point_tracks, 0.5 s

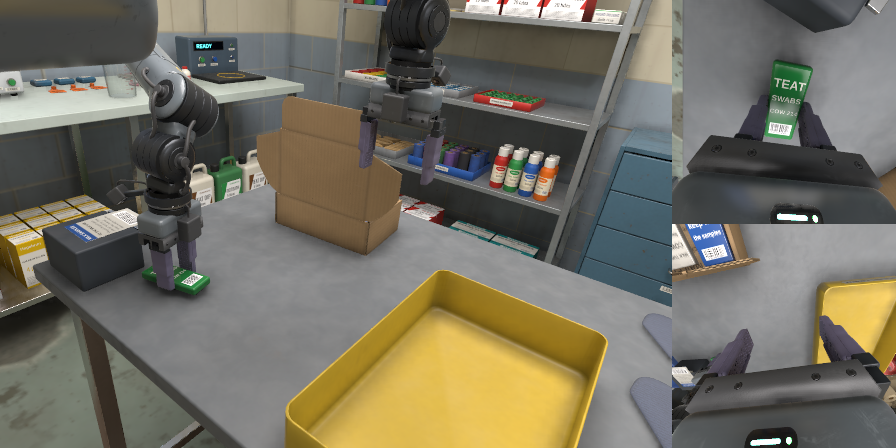R 93 -89 684, -8 89 45, 85 29 -44, 94. L -269 83 745, -7 89 45, 38 -39 84, 44. Base. Camera 451, 7 -89 -45
0: (406.4, 86.2, 0.630)
1: (362.8, 157.5, 0.709)
2: (429.3, 174.9, 0.659)
10: (169.1, 207.9, 0.691)
11: (188.2, 263.5, 0.771)
12: (162.6, 281.8, 0.718)
base: (0.000, 0.000, 0.000)

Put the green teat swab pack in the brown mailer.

0: (406.4, 86.0, 0.631)
1: (362.7, 157.3, 0.709)
2: (429.4, 174.7, 0.659)
10: (173.9, 140.6, 0.685)
11: (195.5, 205.6, 0.759)
12: (164.2, 215.5, 0.717)
